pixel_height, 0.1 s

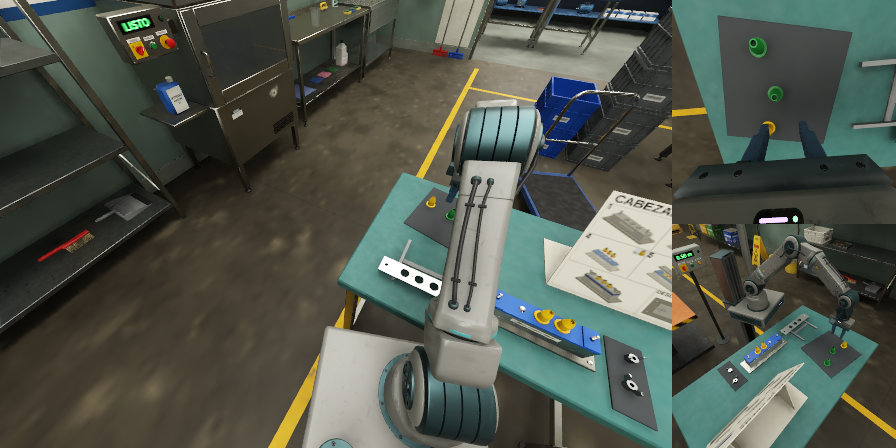R 390 569 586, 0 100 0, -49 0 -87, 42. Base. Camera 688, 0 78 63, 100 0 0

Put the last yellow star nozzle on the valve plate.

R441188104501500500500 B500500500
